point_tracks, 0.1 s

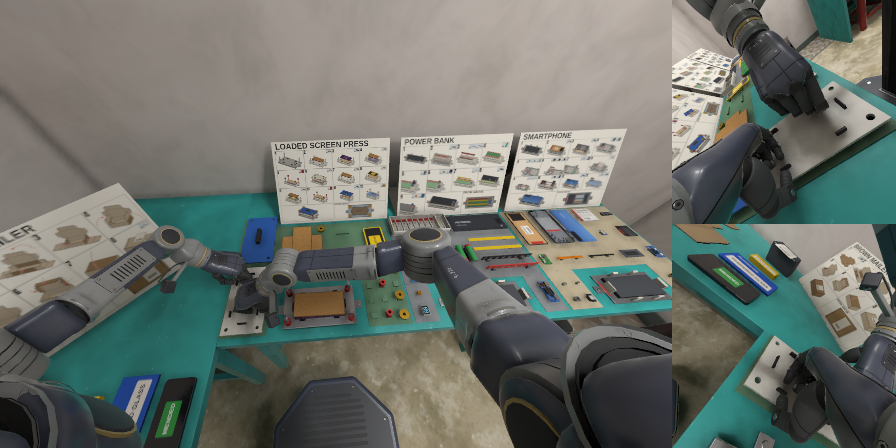R -225 251 643, -1 66 75, -100 6 -6, 7, tips 17 31 106, 18 63 108, 7 44 74, -10 40 66, -21 39 59. L -307 185 702, 0 65 76, -100 6 -5, 7, tips 18 -31 106, 18 -63 107, 6 -43 74, -10 -40 66, -21 -39 59. Base. Camera 666, 0 -65 -76
0: (243.9, 293.0, 0.552)
1: (261.3, 310.2, 0.644)
2: (251.7, 311.0, 0.642)
3: (0.017, 0.031, 0.106)
4: (0.018, 0.063, 0.108)
5: (0.007, 0.044, 0.074)
6: (-0.010, 0.040, 0.066)
7: (-0.021, 0.039, 0.059)
10: (222.5, 261.9, 0.611)
11: (232.7, 282.2, 0.701)
12: (241.5, 281.5, 0.703)
13: (0.018, -0.031, 0.106)
14: (0.018, -0.063, 0.107)
15: (0.006, -0.043, 0.074)
16: (-0.010, -0.040, 0.066)
17: (-0.021, -0.039, 0.059)
base: (0.000, 0.000, 0.000)

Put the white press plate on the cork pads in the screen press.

0: (244.8, 294.2, 0.557)
1: (261.9, 311.1, 0.649)
2: (252.3, 311.9, 0.647)
5: (0.006, 0.044, 0.075)
7: (-0.021, 0.039, 0.060)
10: (223.5, 263.2, 0.617)
11: (233.4, 283.3, 0.707)
12: (242.2, 282.6, 0.708)
14: (0.017, -0.063, 0.107)
15: (0.006, -0.043, 0.075)
16: (-0.010, -0.040, 0.067)
